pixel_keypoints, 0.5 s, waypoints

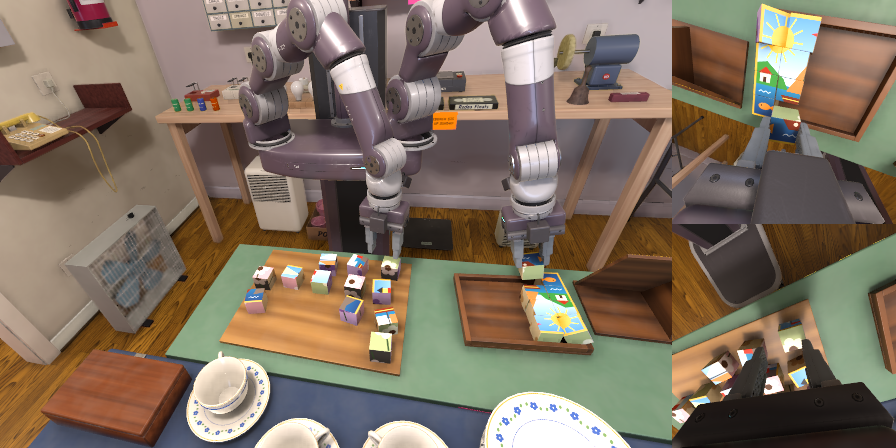R 110 55 768, 9 80 59, 90 20 -40, 49. L 394 69 683, 29 78 55, -94 15 29, 38. Base. Camera 1357, -9 -80 -59

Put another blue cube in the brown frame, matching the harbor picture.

R554478506539540502568546509 L694479502688550494698549510 B500500500
